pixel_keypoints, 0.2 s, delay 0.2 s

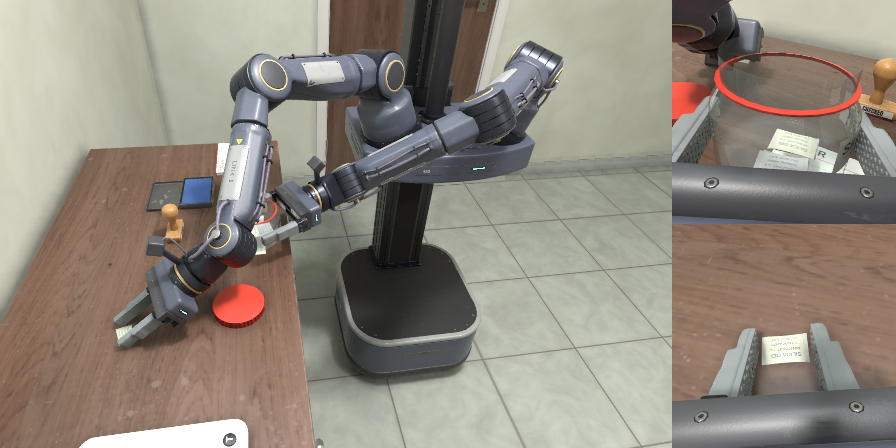R -346 173 747, -78 63 0, -46 -57 68, 39. L -158 0 894, -83 39 -39, -55 -54 63, 95. Camera 630, 3 -78 -63

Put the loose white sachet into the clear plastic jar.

R347578494293666497288631492 L471464500408477497432521503
